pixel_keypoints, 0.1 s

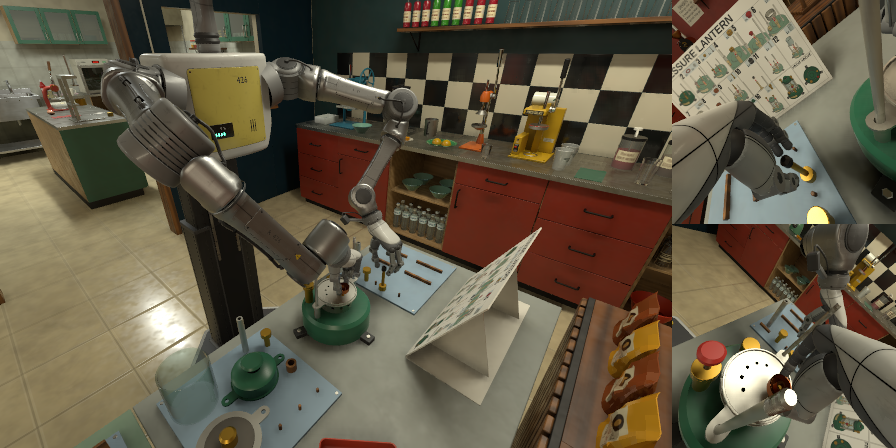R 18 165 854, 0 88 48, 47 -43 77, 16, tips 15 29 134, 16 73 135, 7 49 68, -11 47 60. L 150 136 1000, 1 88 48, -75 -32 58, 32, tips 15 -26 135, 25 -75 135, 7 -75 135, -11 -44 72. Base. Camera 700, 0 -88 -48

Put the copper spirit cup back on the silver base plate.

R506539505504597512507591498t499512497i501488497m500500500r500499500 L549514500538557503554569497t500499499i500501500m500500500r500500500 B500500500
